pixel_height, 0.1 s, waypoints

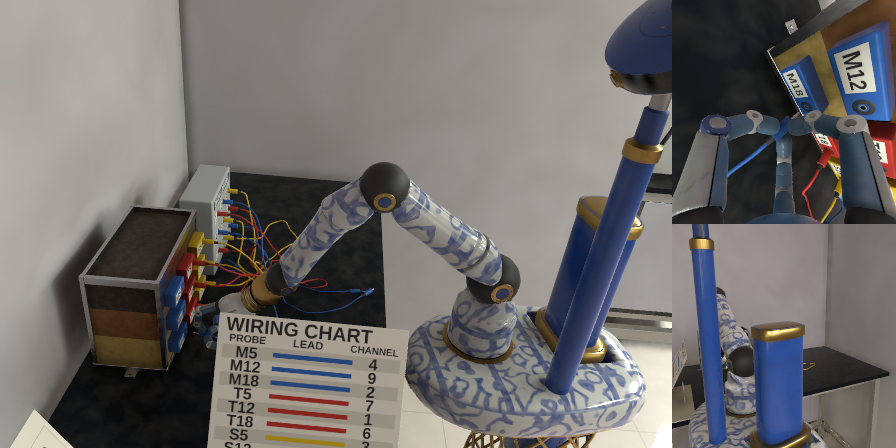R -237 935 1055, -71 71 2, -33 -36 87, 12, tips 0 -14 133, 12 7 131, -12 7 133. Base. Camera 990, 4 50 86, 100 -7 0

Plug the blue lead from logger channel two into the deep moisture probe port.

R198332057500500501488t500503498i499499500m502497498 B500501500
